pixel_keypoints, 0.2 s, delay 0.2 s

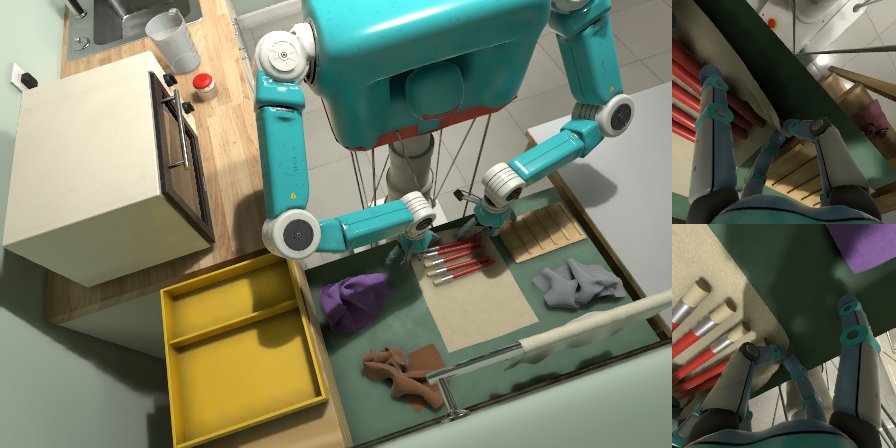R 204 71 1069, 14 46 88, -43 -77 47, 0, tips 0 -6 121, 76 0 122, 0 7 120, -80 0 120. L 399 8 1072, 15 46 88, -27 -83 48, 0, tips 0 8 121, 82 0 119, 0 -6 120, -78 0 121. Base. Camera 1773, -14 -46 -88

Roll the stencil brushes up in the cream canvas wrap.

R577508497t500508495i500500500m500487492r496500497 L656469498645495500650509496t500496499i502500498m500505498r501500500 B500500500
